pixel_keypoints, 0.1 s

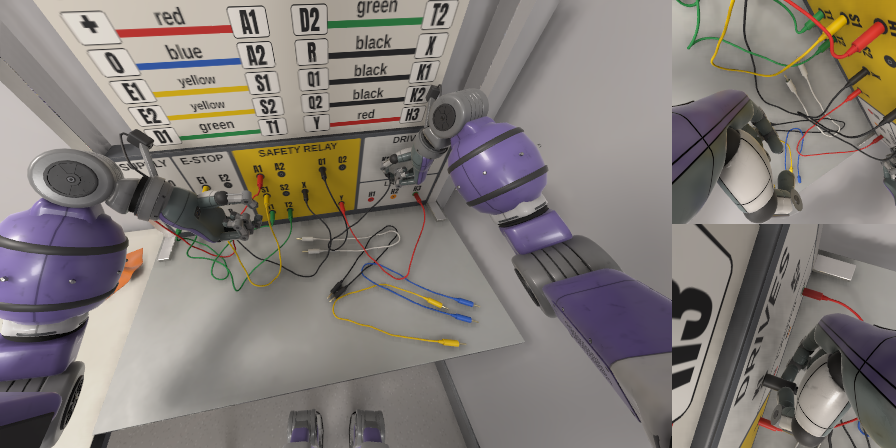R 121 -126 573, -77 17 61, 63 38 68, 0, tips 16 36 106, 18 57 108, 7 45 63, -10 43 56. L -131 -21 397, 99 -6 13, 7 -57 -82, 11, tips 17 -28 107, 17 -66 108, 7 -43 74, -10 -40 66. Base. Head 0 52. Camera 1362, 0 -62 -79

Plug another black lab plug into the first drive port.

R598403481547425488550429479t499500500i501500500m500500500r500500500 L354486503424471497427490508t500500500i500499500m500500499r500500500 B500500500
